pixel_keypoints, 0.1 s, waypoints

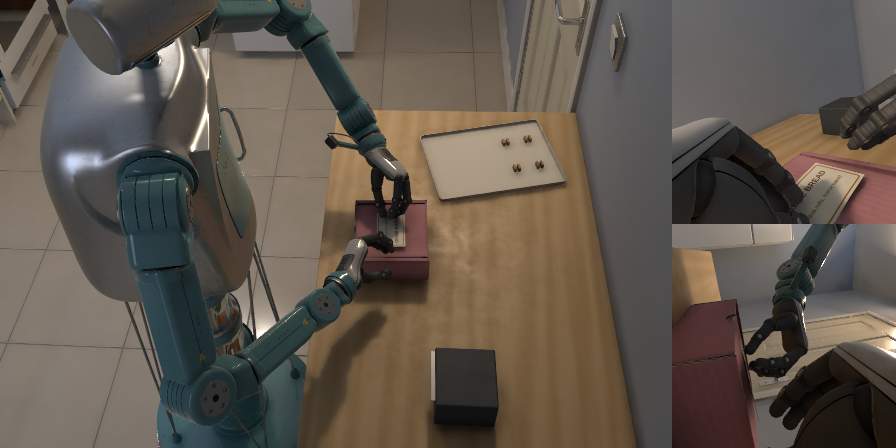R 100 74 1541, 75 9 66, -2 -99 16, 28, tips 15 25 124, 21 69 126, 4 69 125. L 111 -25 1632, -3 98 19, -77 -14 62, 7, tips 15 -35 124, 21 -58 126, 4 -57 125. Base. Camera 1309, -5 -65 -76

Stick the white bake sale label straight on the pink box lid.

R502556508547582507546541508t500500500i500500500m500499500 L553398502545480503557483501t497506501i500500500m500500500 B500501500
